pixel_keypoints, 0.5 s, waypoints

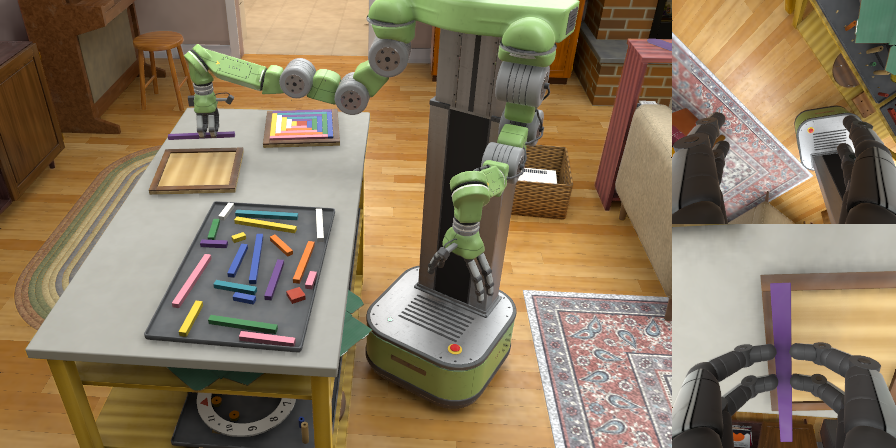R -408 -289 2129, 2 82 57, 2 57 -82, 12, tips 18 -15 130, 18 14 130, -18 14 130, -18 -14 130. L 299 135 1582, 2 83 56, -68 -40 61, 126, tips 18 74 147, 18 -74 147, -18 -74 147, -18 74 147. Base. Camera 1848, -2 -82 -57

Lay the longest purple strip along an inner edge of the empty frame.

R369336511376383509375388514t500504498i500493496m500493496r500509495 L626521500599562500647603500 B500500500
